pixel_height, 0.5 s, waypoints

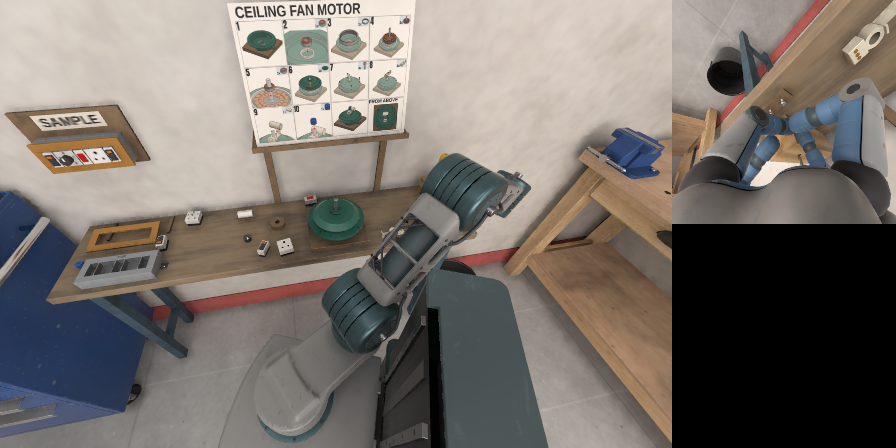R 359 646 589, -7 91 41, -17 -41 90, 10, tips 0 10 144, 21 0 124, 0 39 157, -21 0 124. Base. Head -78 48. Camera 707, 0 74 67, 100 0 0

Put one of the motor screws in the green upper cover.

R438233012500500500499t500500500i500500500m500500500r500500500 B500500500 E500500
